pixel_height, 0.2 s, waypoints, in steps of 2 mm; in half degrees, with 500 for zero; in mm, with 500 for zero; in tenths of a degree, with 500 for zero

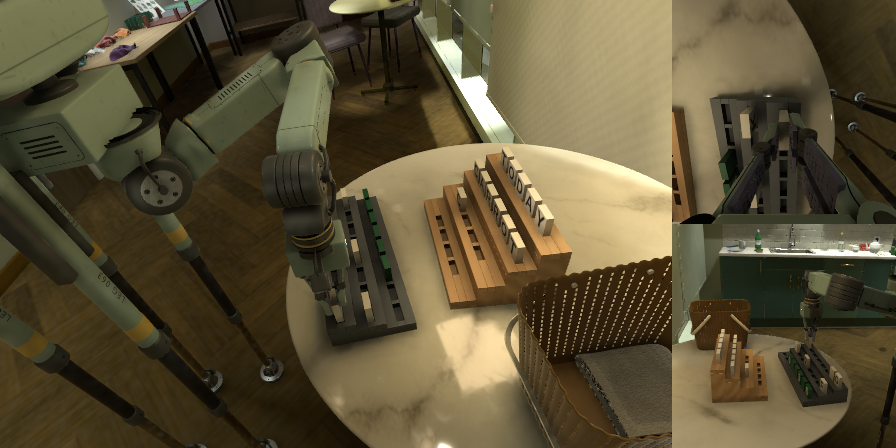R -102 494 378, 0 100 0, -99 0 -11, 11. Base. Camera 1346, -13 65 75, 98 19 0

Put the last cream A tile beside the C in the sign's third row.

R340278440500500500489 B500500500
